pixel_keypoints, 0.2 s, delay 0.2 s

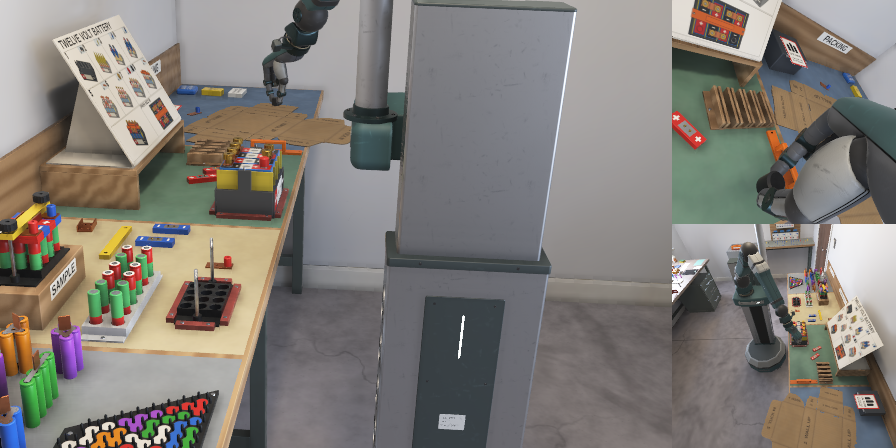R -145 -304 1849, -4 92 38, -61 -32 73, 6, tips 16 31 124, 17 60 125, 6 45 63. Base. Camera 1431, 4 -93 -37

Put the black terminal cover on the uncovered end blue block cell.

R435259445437339447432337444t502519493i502483493m500500500
